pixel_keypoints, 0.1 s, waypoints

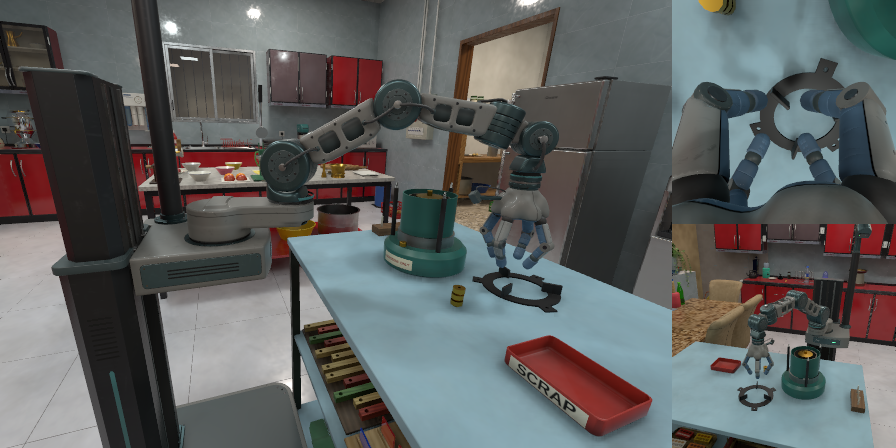R 402 74 729, -2 96 29, 81 -16 57, 56, tips 0 -38 157, 37 0 157, 0 37 157, -38 0 157. Base. Camera 374, 2 -96 -29

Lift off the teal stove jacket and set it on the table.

R681449500663530502678521496t500501499i501500499m500500500r499500500 B500500500
